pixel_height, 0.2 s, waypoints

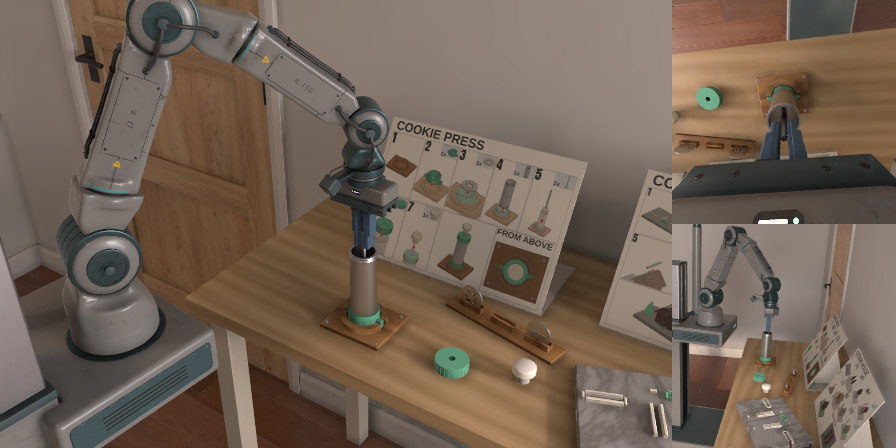R 31 699 1107, -1 100 -1, -81 0 59, 9. Base. Camera 887, -1 52 86, 100 3 0

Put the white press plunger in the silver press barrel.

R363238188500500500523 B500500500
